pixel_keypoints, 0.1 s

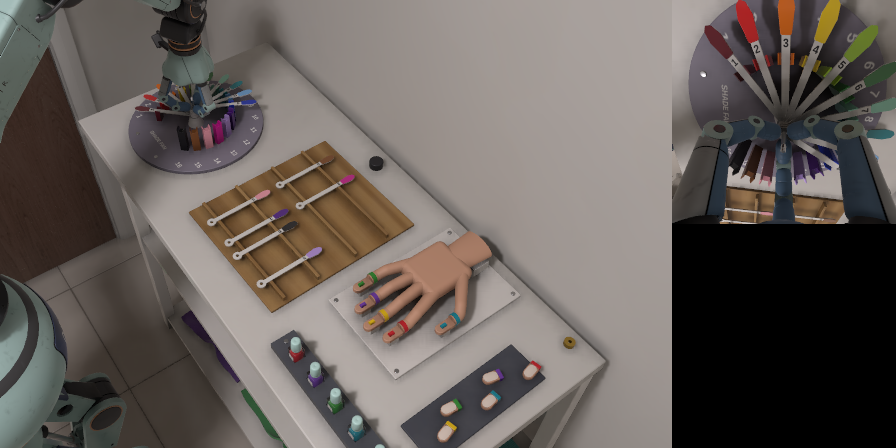R -282 -228 1462, -5 64 77, 96 -18 21, 10, tips 0 -13 133, 11 6 133, -12 6 133. Base. Camera 1829, 0 -64 -77

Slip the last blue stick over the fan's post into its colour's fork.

R351253499348328499366324499t500498500i502501500m498501500 B500500500
